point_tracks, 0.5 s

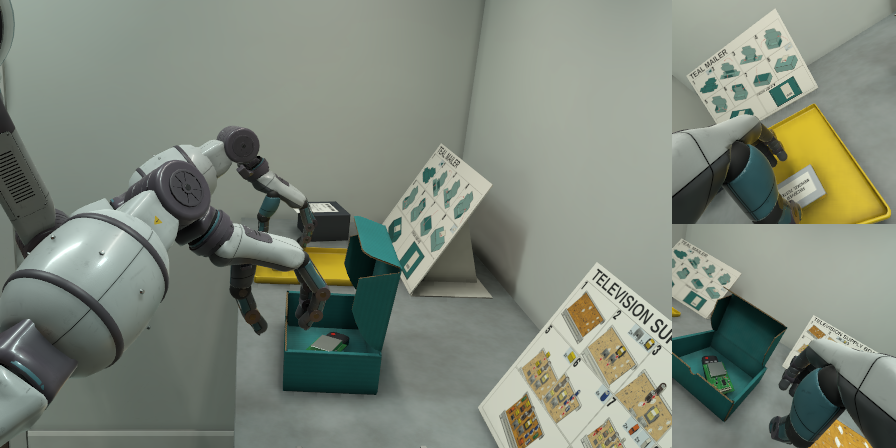R -79 134 1006, 12 89 44, 96 -21 17, 43, tips 22 26 153, 30 89 155, 6 89 154. L -122 39 1633, -9 95 31, -96 0 -27, 66, tips 21 -15 154, 30 -101 155, 6 -101 154. Base. Camera 1439, 8 -95 -31
0: (267.1, 243.0, 0.954)
1: (259.1, 320.8, 1.001)
2: (301.3, 310.7, 1.012)
3: (0.022, 0.026, 0.153)
4: (0.030, 0.089, 0.155)
5: (0.006, 0.089, 0.154)
10: (286.5, 190.4, 1.595)
11: (265.2, 239.6, 1.621)
12: (301.1, 239.3, 1.644)
13: (0.021, -0.015, 0.154)
14: (0.030, -0.101, 0.155)
15: (0.006, -0.101, 0.154)
base: (0.000, 0.000, 0.000)

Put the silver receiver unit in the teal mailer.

0: (267.3, 243.0, 0.954)
1: (259.1, 320.8, 1.001)
2: (301.3, 310.8, 1.012)
3: (0.022, 0.027, 0.153)
10: (284.2, 200.7, 1.600)
11: (263.4, 249.8, 1.626)
12: (299.2, 248.9, 1.650)
13: (0.022, -0.015, 0.154)
14: (0.030, -0.101, 0.154)
